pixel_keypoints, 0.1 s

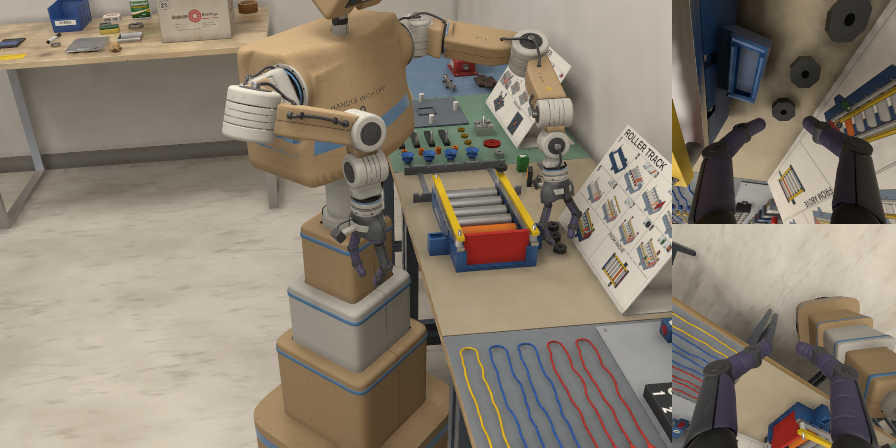R 67 100 1432, 6 86 50, -63 -36 69, 27, tips 0 -22 146, 0 21 147. L 554 31 1775, 17 94 28, 90 -26 36, 43, tips 0 30 146, 0 -29 146. Base. Camera 995, -5 -86 -50

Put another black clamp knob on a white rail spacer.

R530496500541582499524566501t500500500 L717460506730524505712532507t500495500i500505500 B500500500
